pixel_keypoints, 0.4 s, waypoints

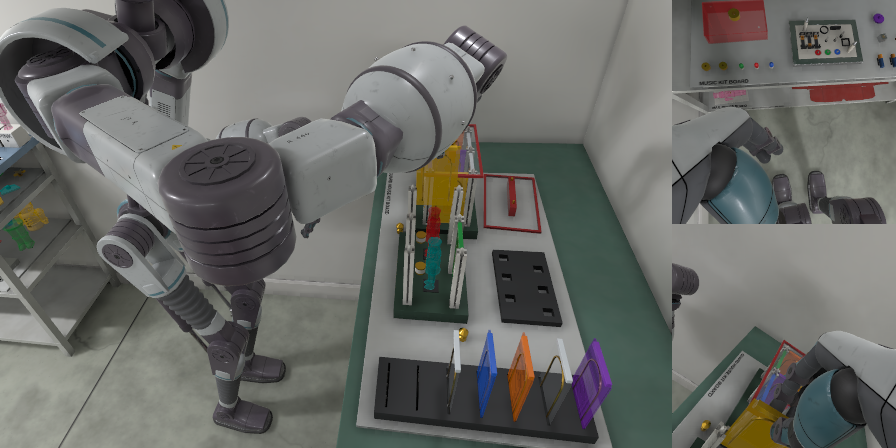R 208 -159 923, 7 73 68, 12 -68 72, 3, tips 21 45 153, 33 69 154, 8 68 155. L -141 -10 1328, -58 80 15, -76 -47 -46, 119, tips 21 14 152, 30 -130 154, 6 -130 154. Base. Camera 1635, -7 -75 -65

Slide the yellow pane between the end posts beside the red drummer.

R603349550600426549599420543t500517494i499492497m500491496 L474443500 B500500500
